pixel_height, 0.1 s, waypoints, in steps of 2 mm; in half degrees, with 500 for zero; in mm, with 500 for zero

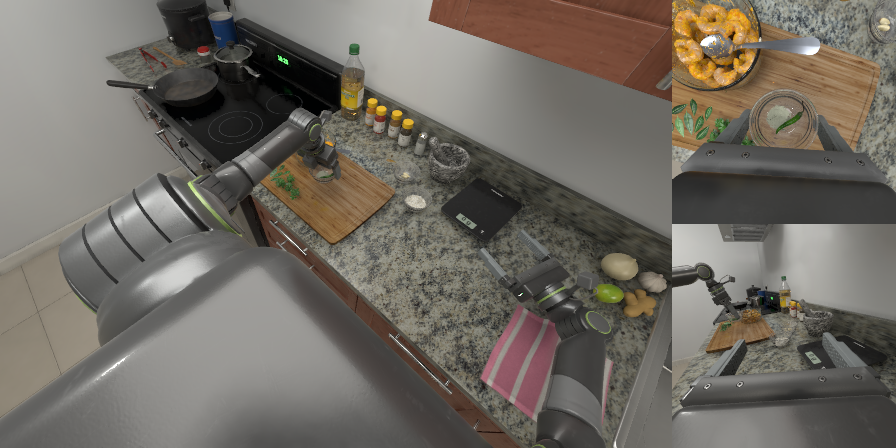R 390 563 342, -41 0 91, 91 0 41, 110. L -37 611 647, 19 94 29, 84 0 -54, 90. Camera 1631, 0 81 58, 100 0 0

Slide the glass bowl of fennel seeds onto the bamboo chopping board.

R503244534500500499500 L312168499500499500492
